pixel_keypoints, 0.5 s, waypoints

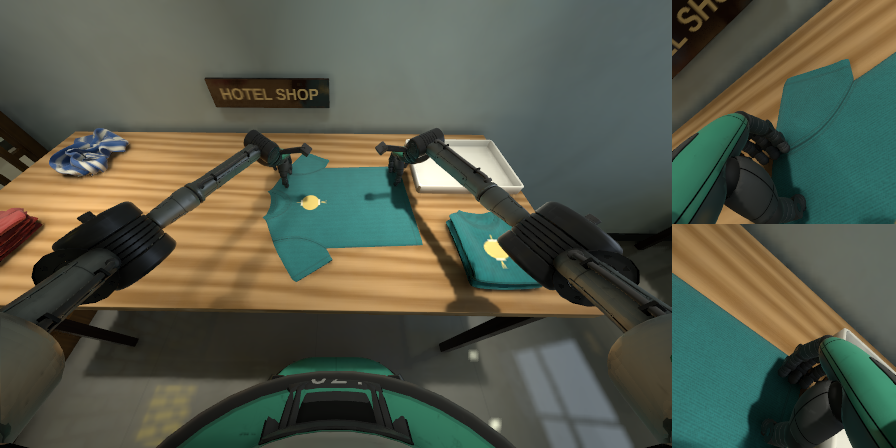R 197 -163 757, -1 59 81, -3 -81 59, 50, tips 15 14 124, 21 79 125, 4 79 125, -13 80 122, -27 82 109. L -163 -156 752, 1 58 81, 3 81 -58, 49, tips 15 -15 124, 21 -79 125, 4 -80 125, -12 -80 122, -28 -82 109. Base. Head 0 48. Camera 1324, 0 -60 -80

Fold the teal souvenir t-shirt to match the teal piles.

R565383508558433524556425490t502528495i500483497m500488499r500487500l500489500 L443387508451436523452427491t502472495i500517497m500511498r500511500l500510500 B500500500
